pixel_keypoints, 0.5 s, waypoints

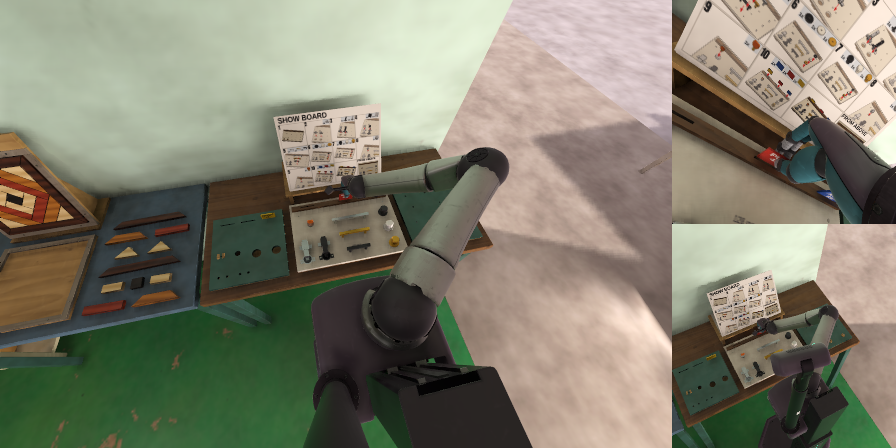R 43 -127 1000, -2 45 89, -16 -88 44, 0, tips 15 41 124, 24 53 126, 6 54 125, -10 43 56, -22 42 51. Base. Head -12 60. Camera 1752, 0 -50 -87

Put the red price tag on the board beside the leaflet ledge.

R511429503509459503508453503t504521491i497488495m499491495r500499501l501499501 B500500500
